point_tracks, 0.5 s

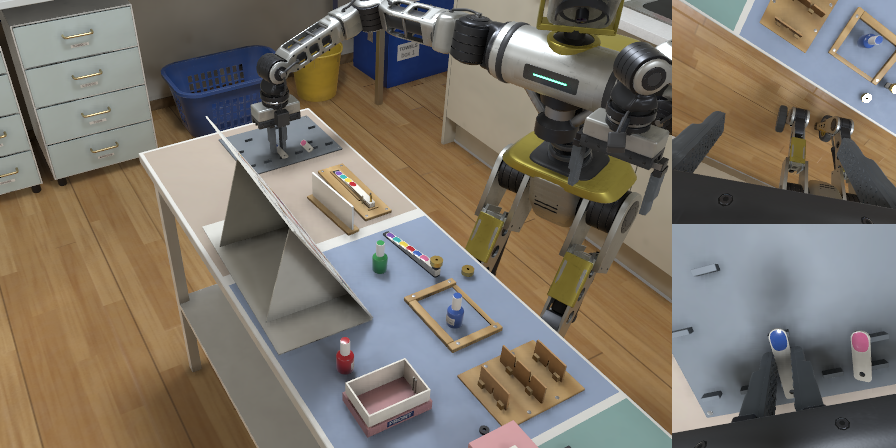R -145 -195 1796, 1 80 61, 87 -30 38, 15. L 432 -52 1133, 1 80 61, -73 -41 54, 110. Base. Camera 950, -1 -80 -61
0: (274.3, 102.0, 1.723)
1: (270.8, 146.8, 1.789)
2: (283.4, 143.2, 1.803)
10: (626.2, 123.2, 1.061)
11: (570.6, 174.8, 1.169)
12: (648.1, 206.2, 1.098)
base: (0.000, 0.000, 0.000)

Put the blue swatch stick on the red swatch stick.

0: (277.7, 92.1, 1.695)
1: (276.8, 137.2, 1.764)
2: (284.1, 135.1, 1.772)
